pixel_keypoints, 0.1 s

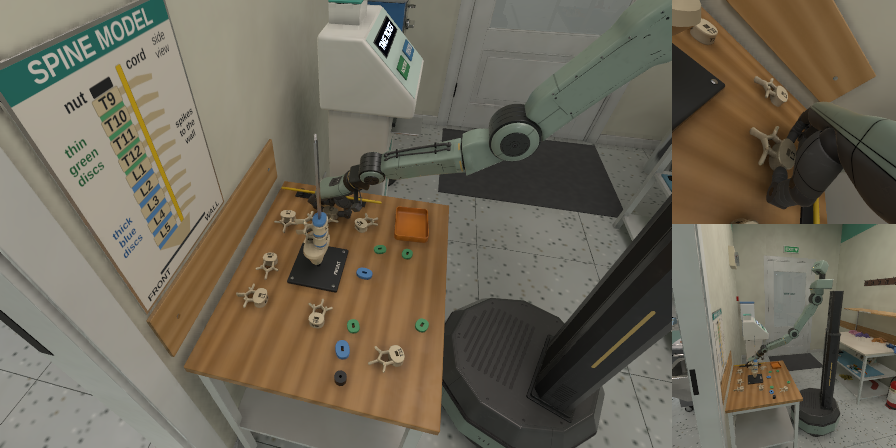R -15 -35 1191, 4 57 82, -93 -27 24, 27, tips 22 24 129, 22 88 130, 8 53 81, -14 48 73. Base. Camera 825, -1 -71 -71

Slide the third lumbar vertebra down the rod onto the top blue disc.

R492442493499480495490476492t501507498i501494498m500500497r500501499 B500500500
